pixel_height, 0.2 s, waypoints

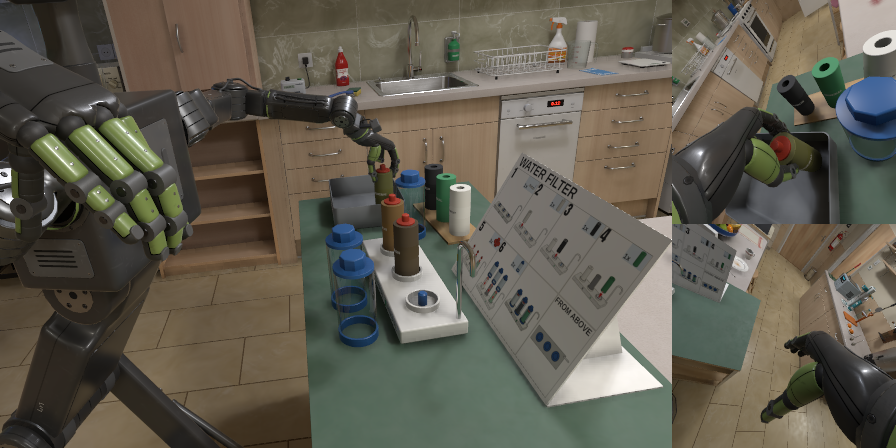R -179 132 311, 0 100 0, 98 0 -19, 96, tips 15 -12 123, 21 106 124, 4 106 125, -13 107 122, -28 104 102. L 93 461 1289, 1 100 -1, -81 1 -59, 43, tips 15 -17 124, 24 -75 125, 6 -76 125, -11 -43 56, -22 -42 51. Base. Camera 595, -4 42 91, 100 9 0

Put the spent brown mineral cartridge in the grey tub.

R097227463 L383178122500501499486t503471492i498515497m500514496r501501500l501501501 B500500500
